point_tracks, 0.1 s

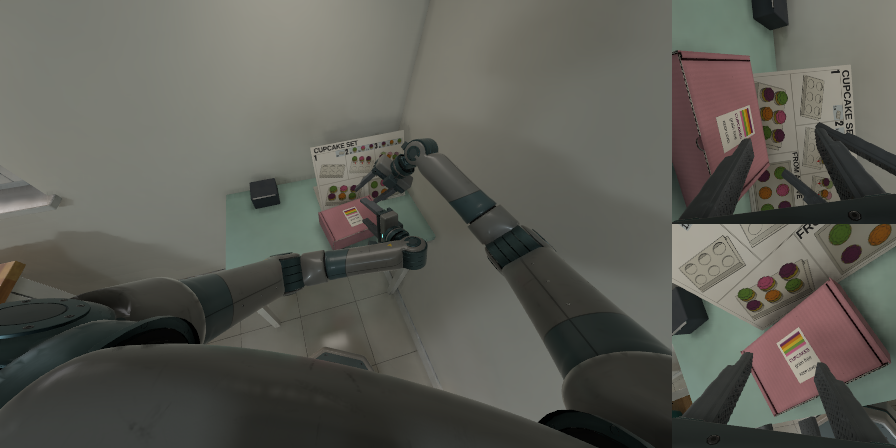R 116 -110 833, -47 35 81, 81 54 23, 74. L 105 -45 794, -37 -46 80, -15 -82 -55, 74. Base. Head 11 54. Camera 825, 0 -58 -82
0: (387.3, 176.7, 0.735)
1: (356.2, 186.0, 0.822)
2: (375.7, 200.5, 0.844)
10: (382.9, 226.5, 0.698)
11: (363.4, 198.7, 0.769)
12: (365.6, 221.3, 0.820)
base: (0.000, 0.000, 0.000)
head: (0.201, 0.951)

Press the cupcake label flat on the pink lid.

0: (388.7, 174.0, 0.722)
1: (356.9, 184.0, 0.808)
2: (376.8, 198.8, 0.830)
10: (384.5, 225.3, 0.685)
11: (364.4, 197.0, 0.755)
12: (366.5, 219.9, 0.806)
head: (0.198, 0.951)
